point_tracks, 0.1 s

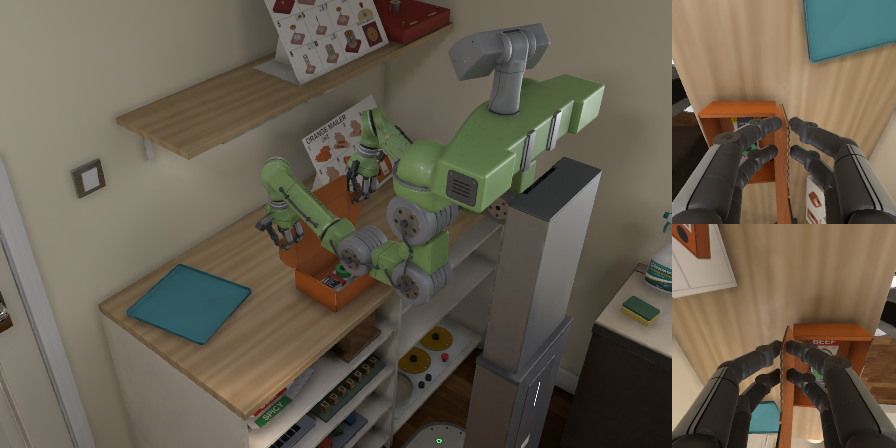R 61 -84 2115, -20 82 53, 72 49 -49, 0, tips 19 -7 147, 18 9 148, -18 9 147, -18 -7 147. L -141 45 1929, 4 68 73, -75 -47 47, 6, tips 18 12 147, 18 -10 147, -18 -14 147, -18 15 147. Base. Camera 1357, 0 -81 -58
0: (363.7, 161.5, 2.051)
1: (352.6, 194.1, 2.119)
2: (357.4, 197.2, 2.110)
3: (0.019, -0.007, 0.147)
4: (0.018, 0.009, 0.148)
5: (-0.018, 0.009, 0.147)
6: (-0.018, -0.007, 0.147)
10: (280.3, 209.4, 1.841)
11: (281.0, 237.0, 1.936)
12: (287.7, 241.5, 1.923)
13: (0.018, 0.012, 0.147)
14: (0.018, -0.010, 0.147)
15: (-0.018, -0.014, 0.147)
16: (-0.018, 0.015, 0.147)
base: (0.000, 0.000, 0.000)

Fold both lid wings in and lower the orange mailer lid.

0: (363.6, 161.6, 2.051)
1: (352.5, 194.3, 2.120)
2: (357.4, 197.3, 2.110)
3: (0.019, 0.016, 0.132)
4: (0.018, -0.025, 0.125)
5: (-0.018, -0.025, 0.124)
6: (-0.018, 0.025, 0.125)
10: (280.0, 210.3, 1.843)
11: (281.4, 238.3, 1.936)
12: (286.6, 241.8, 1.926)
13: (0.018, 0.007, 0.147)
14: (0.018, -0.005, 0.147)
15: (-0.018, -0.009, 0.147)
16: (-0.018, 0.010, 0.147)
